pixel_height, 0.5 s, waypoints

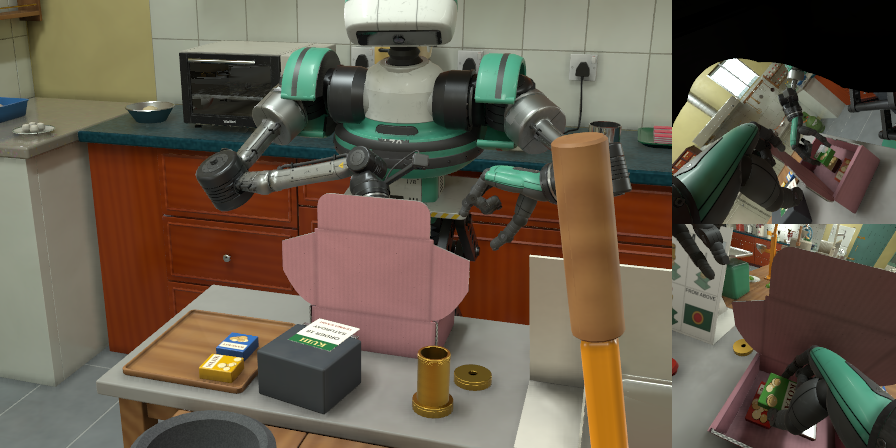R 107 551 1317, 40 91 -13, -34 1 -94, 30, tips 15 14 124, 15 74 126, 6 45 63, -10 42 56, -22 42 51. L 218 416 1215, -50 84 20, 56 49 -67, 38, tips 15 -10 125, 15 -83 126, 6 -43 74, -10 -40 66, -21 -39 60. Base. Camera 655, 0 32 95, 100 1 0

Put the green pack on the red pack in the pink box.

R413313044500498500485t501513499i502488498m500499500r500500500l500500500 L480224239500500500501t500500500i500500500m500500501r500501500l500500500 B500500500
